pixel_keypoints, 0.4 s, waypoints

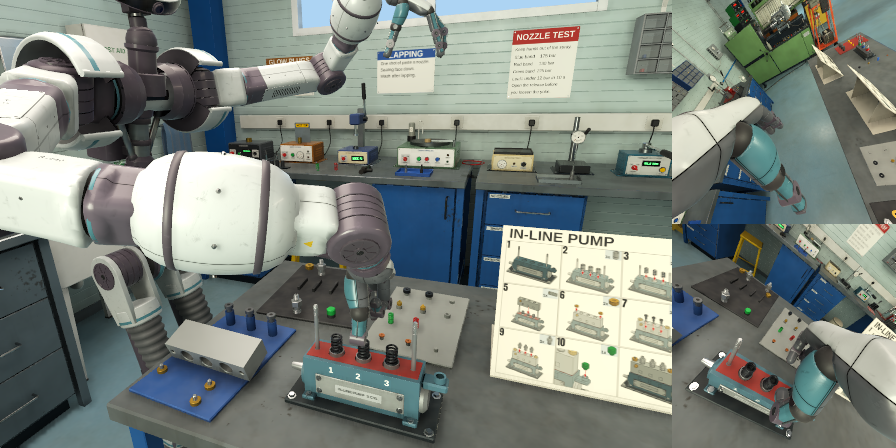R 57 180 685, 4 96 28, 37 -28 89, 30, tips 24 23 134, 25 93 136, 8 54 92. L 214 -475 1098, 2 95 32, -99 -1 10, 119, tips 21 14 152, 30 -130 154, 6 -130 154. Base. Camera 540, -3 -95 -32

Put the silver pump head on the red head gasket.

R531558500527668495537643505t501494509i500509511m499501514 L578167500 B500500500
